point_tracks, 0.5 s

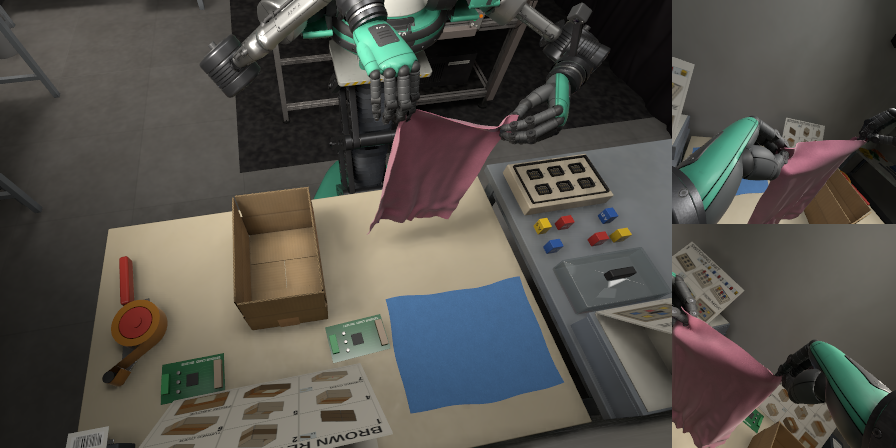R 104 -181 611, 15 76 64, 40 55 -74, 0, tips 14 58 117, 22 55 126, 4 52 124, -12 49 122, -28 51 110. L 307 -180 679, -90 38 23, -16 -76 63, 0, tips 15 -55 119, 21 -60 127, 3 -55 126, -13 -49 122, -27 -51 109. Base. Camera 1711, 0 -51 -86
0: (395.6, 32.2, 0.534)
1: (395.5, 109.7, 0.618)
2: (401.9, 113.7, 0.603)
3: (0.014, 0.058, 0.117)
4: (0.022, 0.055, 0.126)
5: (0.004, 0.052, 0.124)
6: (-0.012, 0.049, 0.122)
7: (-0.028, 0.051, 0.110)
10: (573.5, 93.7, 0.652)
11: (502.0, 120.4, 0.685)
12: (506.9, 127.0, 0.673)
13: (0.015, -0.055, 0.119)
14: (0.021, -0.060, 0.127)
15: (0.003, -0.055, 0.126)
16: (-0.013, -0.049, 0.122)
17: (-0.027, -0.051, 0.109)
base: (0.000, 0.000, 0.000)

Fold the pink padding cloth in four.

0: (396.5, 52.1, 0.564)
1: (392.3, 122.4, 0.652)
2: (396.8, 127.5, 0.637)
3: (0.019, 0.075, 0.105)
4: (0.019, 0.033, 0.115)
5: (0.005, 0.043, 0.120)
7: (-0.028, 0.052, 0.110)
10: (574.2, 75.4, 0.637)
11: (507.1, 119.6, 0.693)
12: (512.4, 125.4, 0.679)
13: (0.020, -0.076, 0.105)
14: (0.020, -0.033, 0.114)
15: (0.005, -0.044, 0.120)
